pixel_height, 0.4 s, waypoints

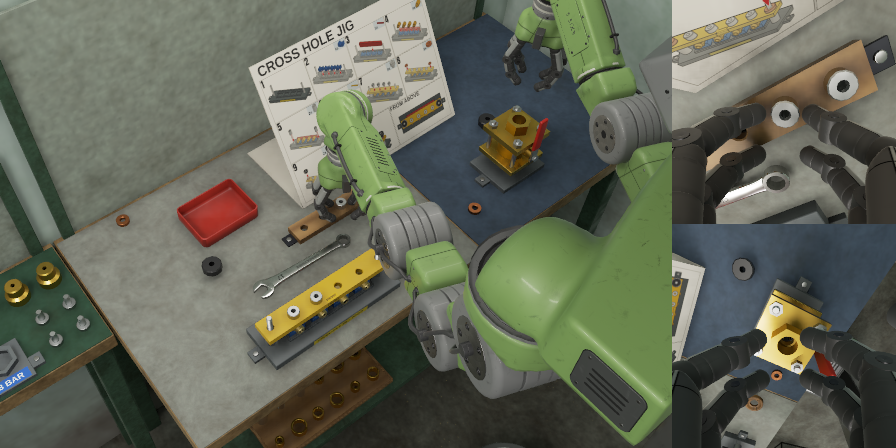R 374 986 1111, 0 100 0, 91 0 -40, 24, tips 18 -20 146, 18 20 147, -18 20 146, -18 -20 147. L 23 1181 946, 0 100 0, 99 0 14, 26, tips 19 21 147, 18 -21 147, -18 -22 146, -18 21 147. Base. Camera 1210, 1 79 61, 100 -1 0

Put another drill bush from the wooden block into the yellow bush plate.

R530075224500500500499i500500500m500500500r500500500 L341207030500500500478t500494500i500507499m500510500r500490499 B500500500
